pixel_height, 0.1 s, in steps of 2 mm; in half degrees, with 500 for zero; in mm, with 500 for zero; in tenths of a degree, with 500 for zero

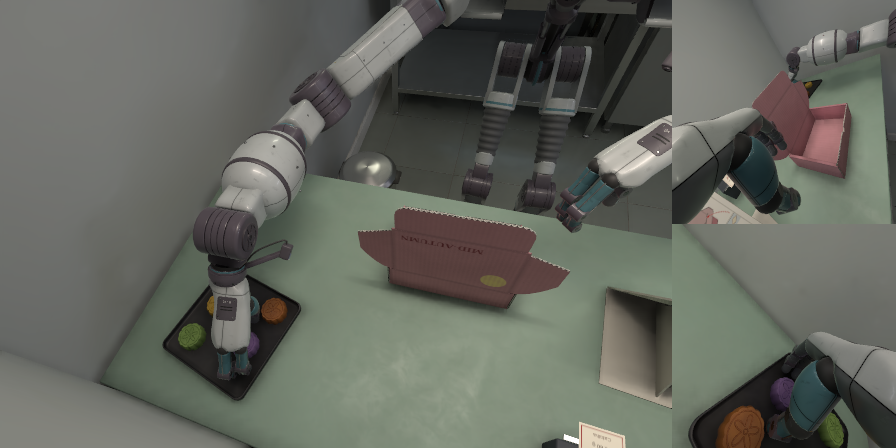R -280 746 243, -13 99 3, -13 1 -99, 78, tips 21 9 153, 30 107 154, 6 107 154. L 340 563 379, -12 99 -6, 90 13 42, 70, tips 21 -13 153, 30 -103 154, 6 -103 154. Base. Camera 1654, -11 82 56, 99 14 0

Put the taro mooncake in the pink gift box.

R247340455500500500496t500504500i500498500m500498500 L590206546500500500501t500500500i500500500m500500500 B500500500
